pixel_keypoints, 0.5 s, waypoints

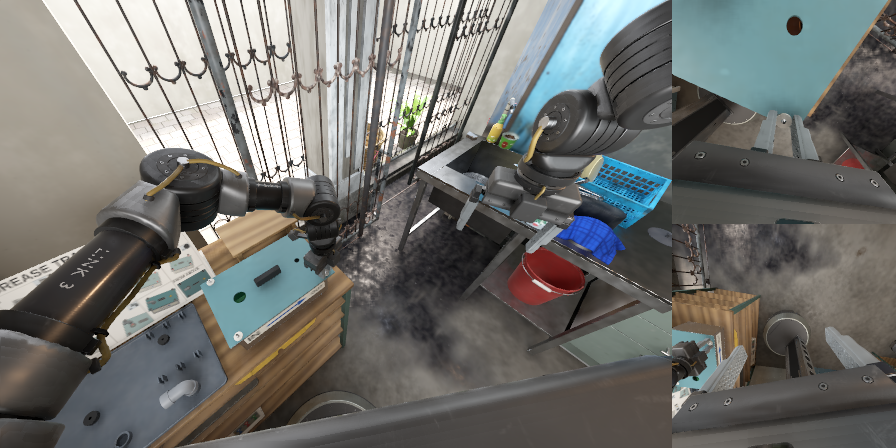R 300 18 436, 0 67 74, 89 34 -30, 110. L -33 140 695, 1 67 74, 58 -61 54, 21. Base. Camera 767, 0 -67 -74

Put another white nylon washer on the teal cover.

R698436500 L487534509494560513483579501 B500500500
